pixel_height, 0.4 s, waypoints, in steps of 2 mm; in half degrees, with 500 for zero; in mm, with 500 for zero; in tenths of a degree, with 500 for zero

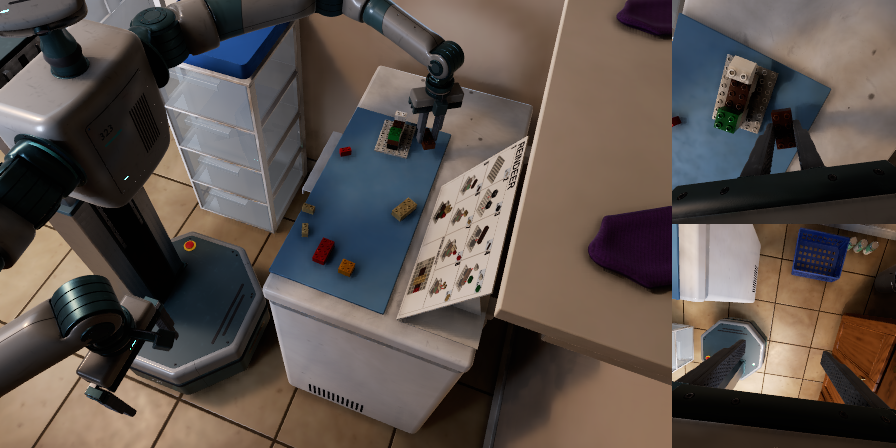R -308 844 252, 0 100 0, -34 0 -94, 128. L 269 1009 958, 1 100 0, 98 -1 20, 30. Base. Camera 1927, 1 84 55, 100 -1 0

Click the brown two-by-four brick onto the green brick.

R148369541500500500500 L405118488500542501470 B500500500
